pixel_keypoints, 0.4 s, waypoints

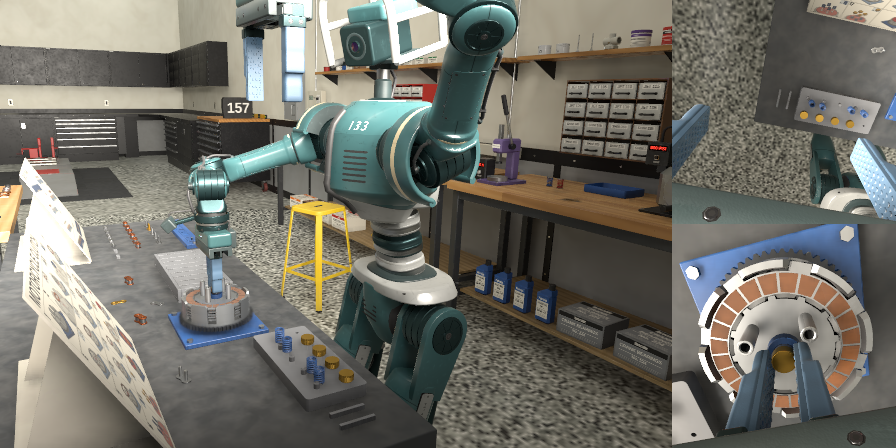R -251 126 1100, -1 97 23, -47 -20 86, 17. L -73 -153 606, -1 97 23, -46 -21 86, 110. Base. Camera 1355, 1 -97 -23

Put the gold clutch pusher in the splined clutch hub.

R376505500383594494376583506
